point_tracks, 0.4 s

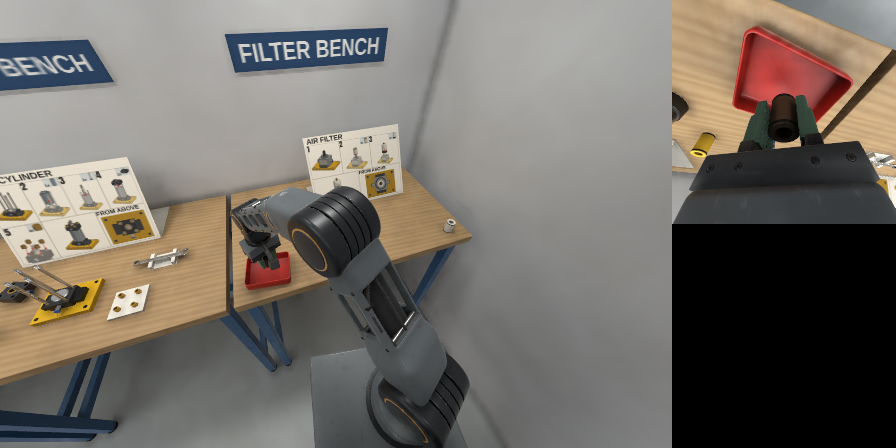R -217 109 701, 0 69 72, -70 52 -50, 30. Camera 659, 0 -70 -72
0: (256.0, 232.6, 0.614)
1: (272.3, 253.3, 0.713)
2: (258.8, 262.8, 0.689)

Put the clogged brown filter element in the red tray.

0: (259.3, 244.1, 0.648)
1: (270.4, 265.0, 0.740)
2: (265.3, 268.8, 0.729)
